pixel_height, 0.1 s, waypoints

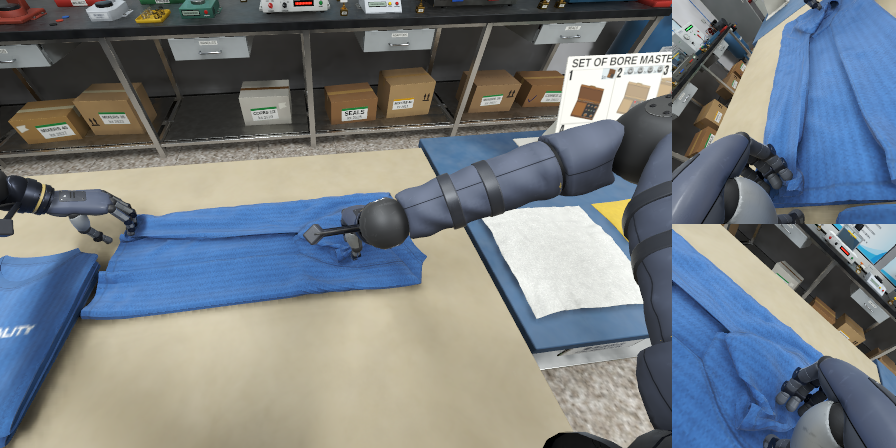R 35 507 384, -1 100 3, -19 -3 98, 33, tips 15 23 125, 21 71 125, 4 71 125, -13 71 122, -28 73 109. L -494 517 424, 4 100 3, -85 5 -53, 31, tips 15 -24 124, 21 -70 125, 4 -69 125, -13 -70 122, -28 -72 109. Base. Head -7 49. Camera 544, 0 75 66, 100 0 0

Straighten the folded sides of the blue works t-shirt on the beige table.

R351245037502500501501t500500500i500499500m500500500r500500500l500500500 L117233027500499499500t500500500i500500500m500500500r500500500l500500500 E505500
